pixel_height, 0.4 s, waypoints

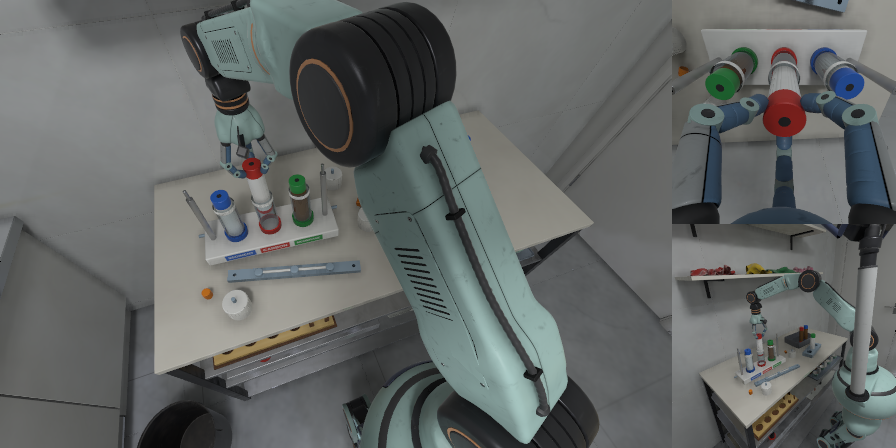R -187 474 489, 0 100 0, -97 0 25, 36, tips 0 -26 147, 23 13 146, -22 13 147. Base. Head -19 55. Camera 747, 0 82 57, 100 0 0

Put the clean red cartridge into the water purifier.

R257184212500500500485t500510496i488493495m513492494 B500500500
